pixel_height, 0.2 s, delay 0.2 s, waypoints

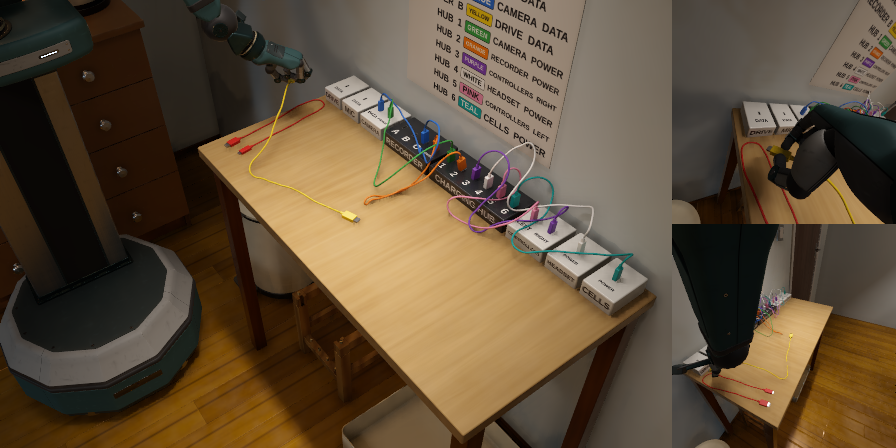R -139 810 1353, 11 95 28, 99 -6 -16, 2, tips 19 34 107, 19 57 107, 6 45 62. Base. Camera 897, -3 68 73, 100 5 0

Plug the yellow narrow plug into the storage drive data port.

R306078099477475501498t501508496i501494496m500500500 B500500500
